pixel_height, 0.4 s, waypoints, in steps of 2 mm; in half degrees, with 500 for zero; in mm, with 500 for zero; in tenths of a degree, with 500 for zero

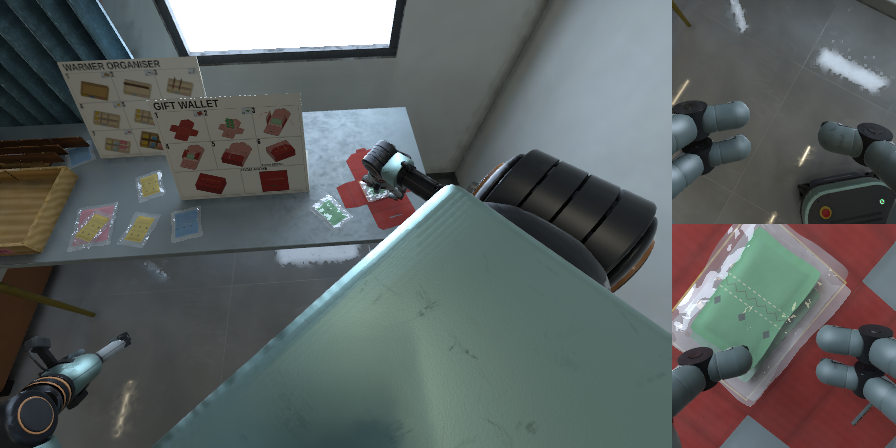R 156 739 553, 20 93 30, 88 -3 -47, 38, tips 0 -28 130, 12 27 131, -12 27 131. L -468 614 68, -29 82 49, 86 0 51, 40, tips 0 29 130, 12 -28 131, -12 -28 131. Base. Camera 1548, 0 87 50, 100 0 0

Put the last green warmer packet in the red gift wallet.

R385177433521472505501t500500500i500500500m500500500 L100348467500500500501t500500500i500500500m500500500 B500500500
